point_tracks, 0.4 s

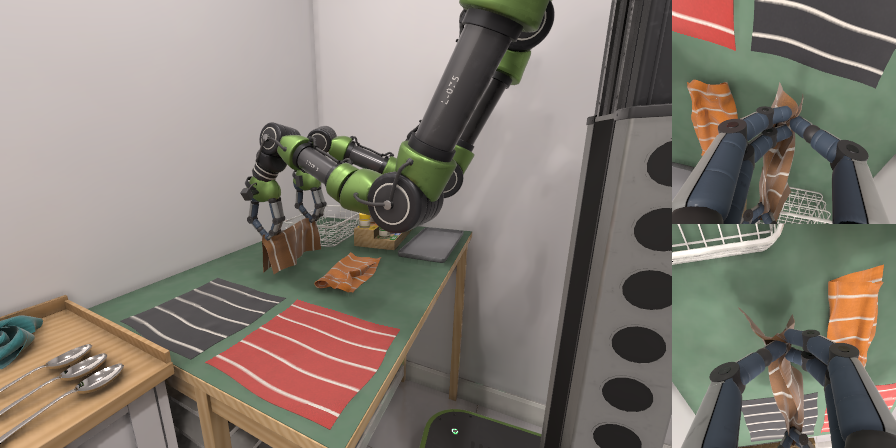R -77 -20 962, 11 97 21, 86 1 -51, 0, tips 0 -6 143, 12 9 145, -12 7 145. L -169 26 797, 11 97 21, -92 2 39, 0, tips 0 15 143, 12 0 143, -12 3 145. Base. Camera 1127, -4 -97 -25
0: (305.4, 177.5, 0.937)
1: (307.6, 216.4, 0.967)
2: (312.9, 216.4, 0.957)
3: (0.000, -0.006, 0.143)
4: (0.012, 0.009, 0.145)
5: (-0.012, 0.007, 0.145)
10: (261.8, 186.5, 0.772)
11: (265.8, 233.2, 0.800)
12: (272.4, 233.2, 0.793)
13: (0.000, 0.015, 0.143)
14: (0.012, 0.000, 0.143)
15: (-0.012, 0.003, 0.145)
base: (0.000, 0.000, 0.000)

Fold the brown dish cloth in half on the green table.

0: (312.5, 170.4, 0.922)
1: (316.4, 210.1, 0.950)
2: (322.0, 209.7, 0.940)
3: (0.000, 0.004, 0.137)
4: (0.012, 0.000, 0.141)
5: (-0.012, -0.001, 0.142)
10: (276.7, 178.1, 0.745)
11: (282.4, 226.9, 0.771)
12: (289.5, 226.2, 0.764)
13: (0.000, 0.003, 0.138)
14: (0.012, 0.005, 0.141)
15: (-0.012, 0.013, 0.140)
